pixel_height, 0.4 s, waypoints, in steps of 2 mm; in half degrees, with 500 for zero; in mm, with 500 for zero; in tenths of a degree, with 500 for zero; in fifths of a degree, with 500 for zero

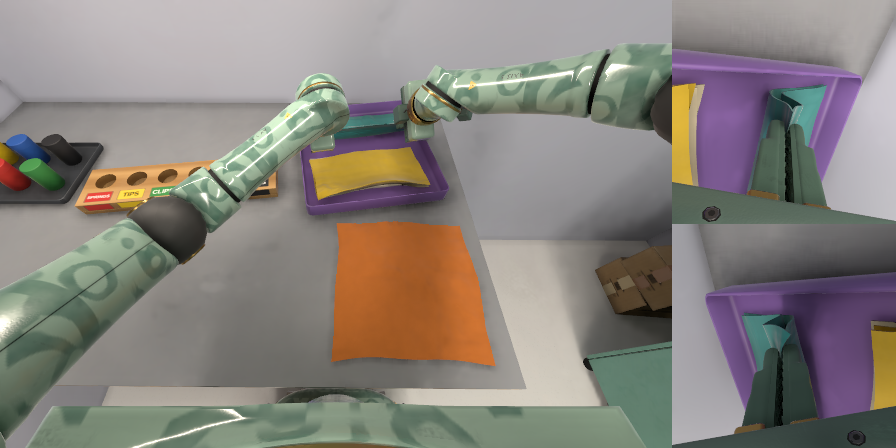R 158 417 556, -10 75 65, 13 66 -74, 2. L -43 416 524, -10 75 65, -12 -66 74, 2. Base. Head 0 57. Camera 1266, 0 84 54, 100 0 0

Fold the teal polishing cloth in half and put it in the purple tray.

R401135414494501499498 L317144414494500500498 B500500500
